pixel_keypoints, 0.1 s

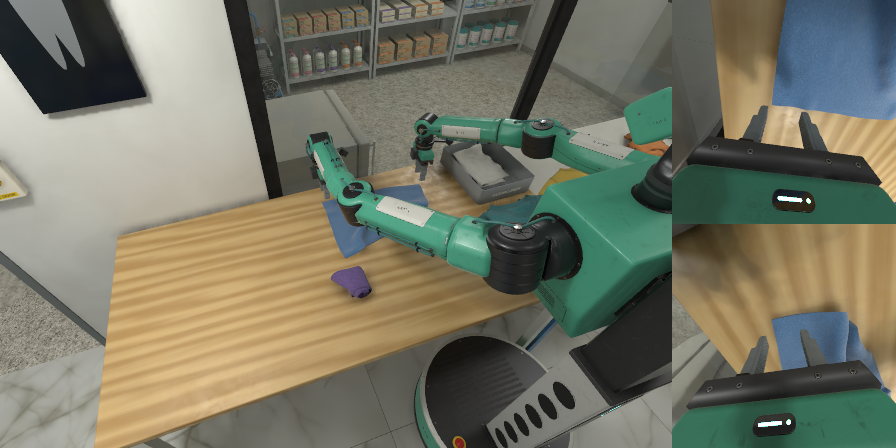R 336 -201 1402, 5 74 67, 13 66 -74, 48. L -43 -124 1350, 6 74 67, 30 63 -72, 47. Base. Camera 990, -2 -67 -74

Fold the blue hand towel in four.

R586386503 L485413503 B500500500
